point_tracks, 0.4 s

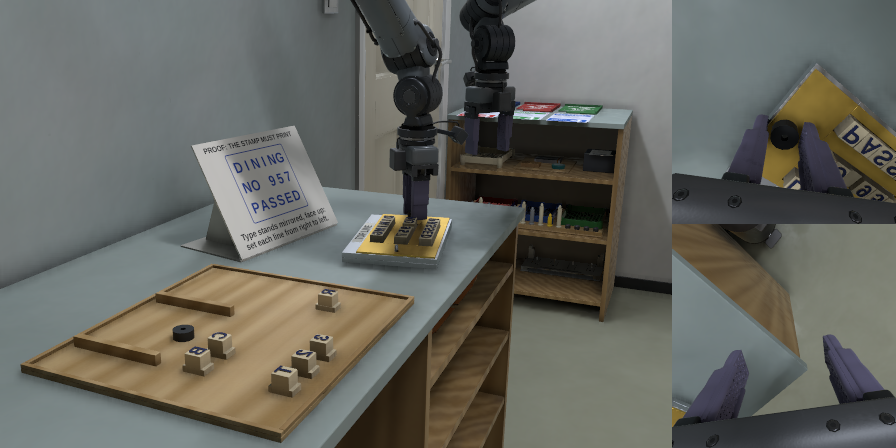R 315 -161 1515, 0 96 28, 87 -14 47, 74. L 144 -25 1326, 1 96 28, 23 27 -93, 32. Base. Camera 382, -1 -96 -28
0: (489.8, 86.8, 1.482)
1: (468.7, 147.3, 1.493)
2: (503.8, 143.3, 1.537)
10: (415.8, 143.9, 1.292)
11: (419.0, 212.9, 1.301)
12: (409.5, 205.6, 1.350)
base: (0.000, 0.000, 0.000)

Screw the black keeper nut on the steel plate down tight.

0: (489.9, 86.9, 1.482)
1: (468.7, 147.4, 1.493)
2: (503.9, 143.4, 1.537)
10: (415.7, 143.9, 1.291)
11: (427.4, 210.9, 1.314)
12: (400.4, 207.7, 1.336)
